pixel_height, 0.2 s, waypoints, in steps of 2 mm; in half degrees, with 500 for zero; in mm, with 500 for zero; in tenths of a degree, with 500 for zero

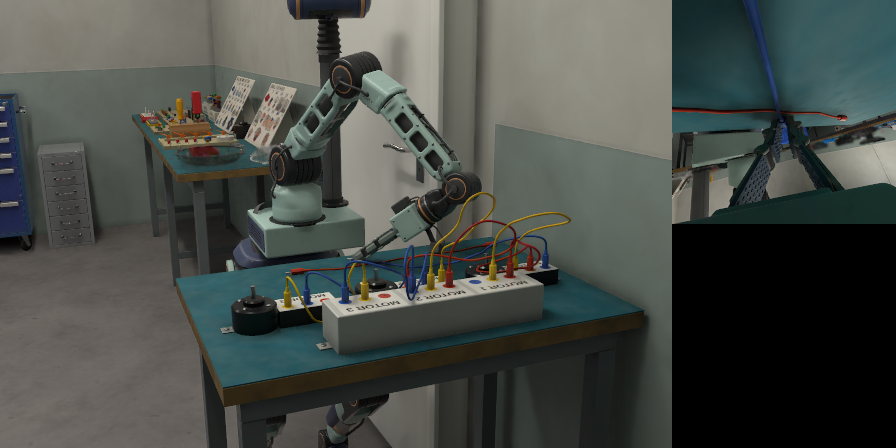R 49 492 1553, -72 60 35, -44 0 -90, 11. Base. Camera 1333, -1 26 97, 100 2 0

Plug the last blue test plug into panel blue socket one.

R362250424498500498489 B500500500
